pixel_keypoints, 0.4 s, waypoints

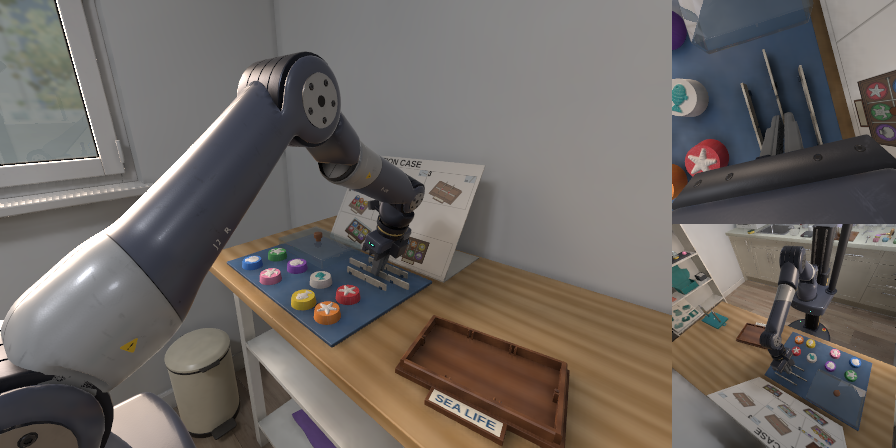R 104 111 762, -15 79 60, 75 -31 59, 6. Base. Camera 388, -3 -94 -33

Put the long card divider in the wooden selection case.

R553508499538566502543562496 B500500500
